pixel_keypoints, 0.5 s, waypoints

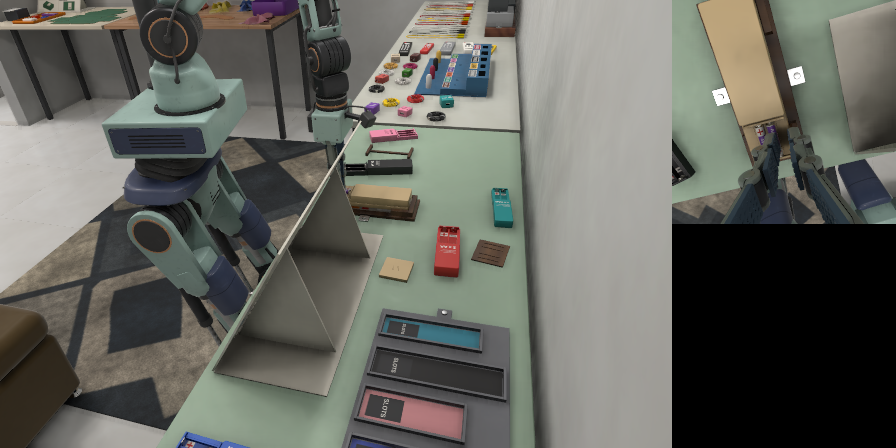R 4 -88 1067, 7 82 57, -28 56 -78, 13. Base. Camera 588, -6 -83 -56

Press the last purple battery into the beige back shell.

R498369505504437506499450501 B500500500
